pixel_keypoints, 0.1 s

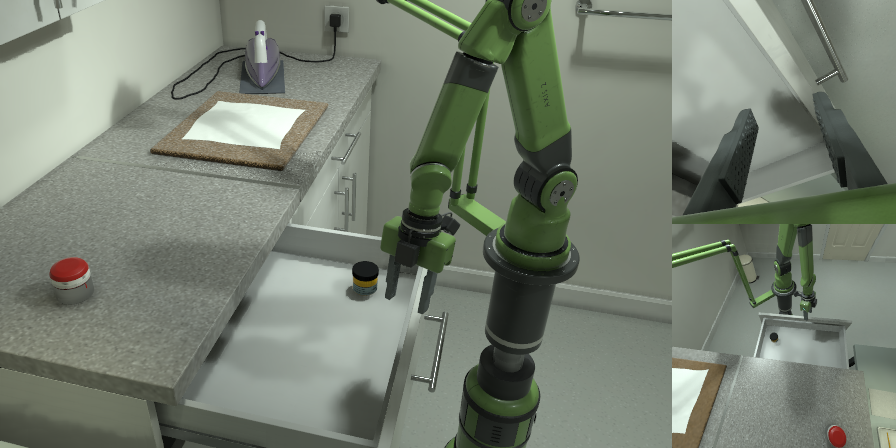R 119 133 1072, -11 89 45, 83 33 -46, 52. Camera 844, 0 -84 -54

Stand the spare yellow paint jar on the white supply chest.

R569512523538583529571616521
